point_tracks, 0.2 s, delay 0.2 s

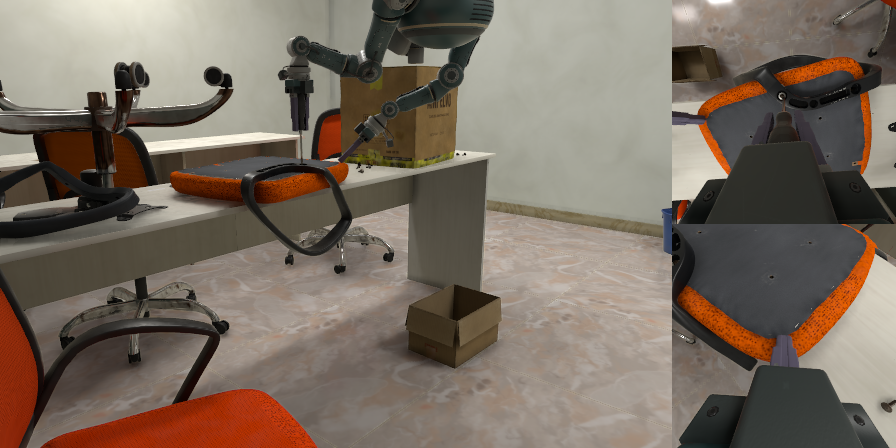R 21 -221 1812, -70 70 17, -2 -25 97, 0. L -107 -291 1591, 1 97 25, -69 19 -70, 30. Camera 1075, -1 -97 -25
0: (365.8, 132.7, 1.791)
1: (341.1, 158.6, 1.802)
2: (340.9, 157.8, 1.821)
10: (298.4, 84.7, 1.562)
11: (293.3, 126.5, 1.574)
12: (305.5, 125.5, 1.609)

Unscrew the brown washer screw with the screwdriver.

0: (365.4, 135.5, 1.793)
1: (341.2, 161.8, 1.805)
2: (341.0, 161.0, 1.824)
10: (298.3, 84.0, 1.562)
11: (296.2, 125.4, 1.593)
12: (302.8, 125.3, 1.590)
